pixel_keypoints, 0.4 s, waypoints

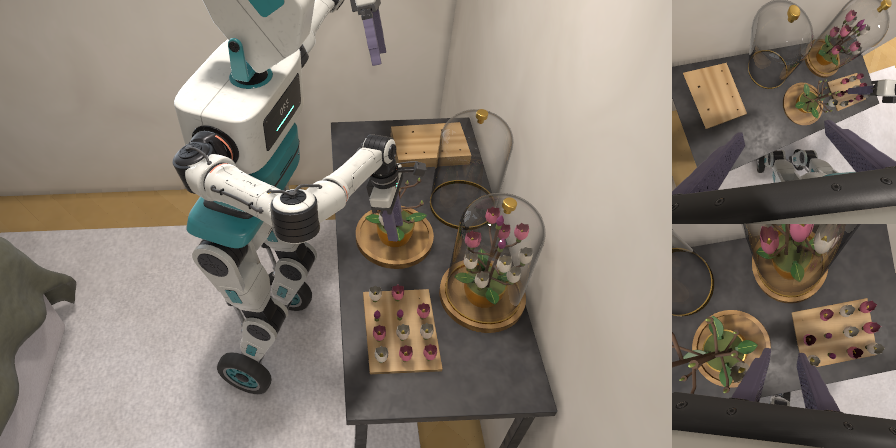R 150 12 1478, 21 69 70, -29 72 -63, 42. L 116 -459 1582, 23 87 44, -17 47 -86, 128. Base. Camera 1336, -1 -66 -75

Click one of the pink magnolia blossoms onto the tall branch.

R555520503560547509565580505 L533178500538257498544237502 B500500500
